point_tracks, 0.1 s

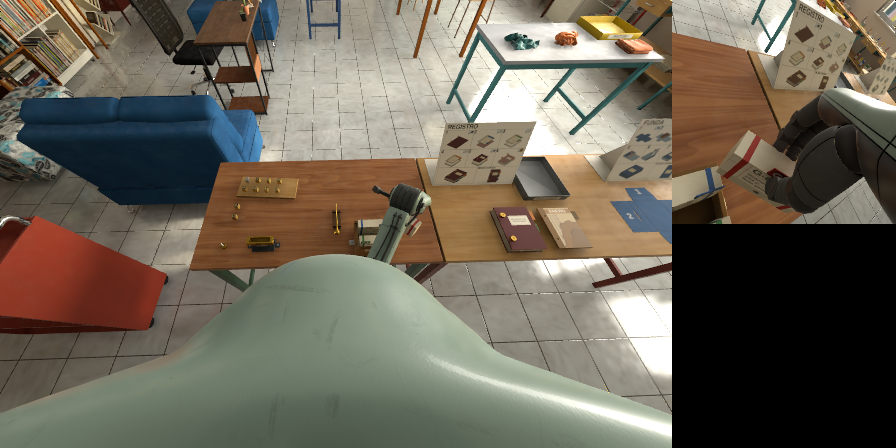R 257 -38 834, 0 49 87, 71 -61 34, 30, tips 19 31 148, 30 80 150, 8 81 150, -13 52 67. Base. Camera 931, 0 -49 -87
0: (413.7, 193.1, 0.730)
1: (399.9, 216.8, 0.826)
2: (408.0, 208.8, 0.843)
3: (0.019, 0.031, 0.148)
4: (0.030, 0.080, 0.150)
5: (0.008, 0.081, 0.150)
6: (-0.013, 0.052, 0.067)
base: (0.000, 0.000, 0.000)

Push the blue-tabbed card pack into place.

0: (408.1, 192.4, 0.719)
1: (396.6, 215.9, 0.816)
2: (400.2, 209.0, 0.831)
3: (0.022, 0.056, 0.141)
4: (0.029, 0.067, 0.147)
5: (0.007, 0.069, 0.146)
6: (-0.013, 0.051, 0.067)
